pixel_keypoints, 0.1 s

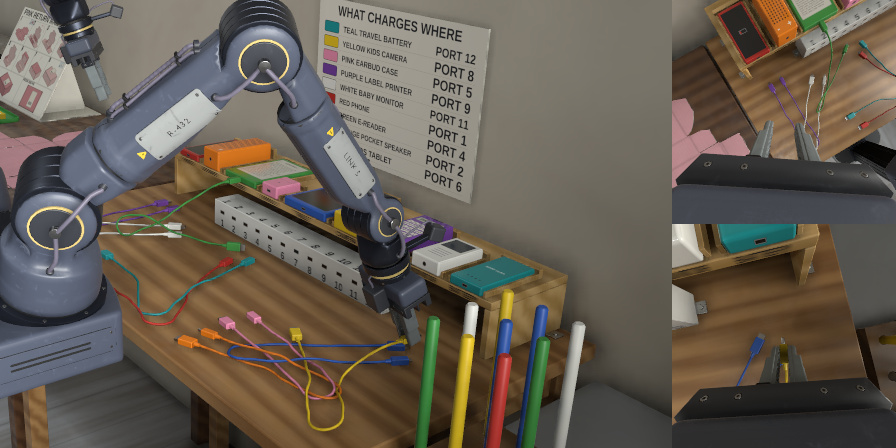R 111 167 1386, 27 81 52, 53 33 -78, 11. L -480 -272 1868, 29 88 37, 9 36 -93, 30. Base. Camera 696, 5 -93 -35

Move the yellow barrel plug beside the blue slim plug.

R561592494579683486585692491 L245219500266306500270298500
